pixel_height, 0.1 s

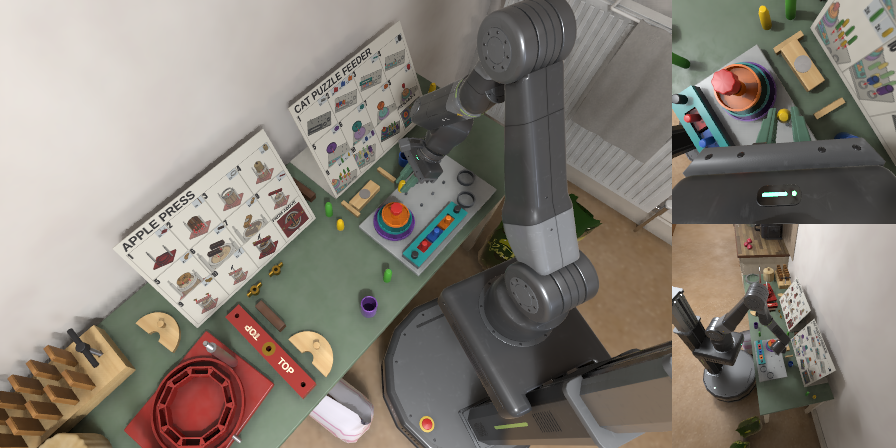R 150 987 619, -42 90 -15, -33 1 94, 19. Base. Camera 1068, -3 89 45, 100 3 0

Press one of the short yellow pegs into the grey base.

R407184063500500499481
